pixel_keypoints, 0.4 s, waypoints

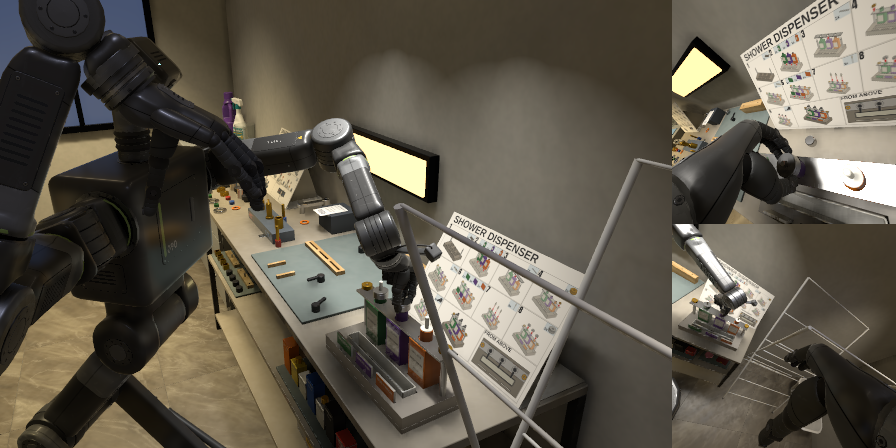R -154 -27 581, 2 93 37, 97 -11 22, 96, tips 15 -12 123, 21 106 124, 4 106 125, -13 107 122, -28 104 102. L 142 166 1073, 2 93 37, -46 33 -82, 28, tips 15 -24 124, 24 -67 125, 6 -68 125, -11 -43 56, -22 -42 51. Base. Camera 736, -2 -93 -37

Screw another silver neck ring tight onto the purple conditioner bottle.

R353306500315472501417456500t500500500 L567542503562623508568613497t502484496i499508498m500508497r501500500l501502502 B500500500
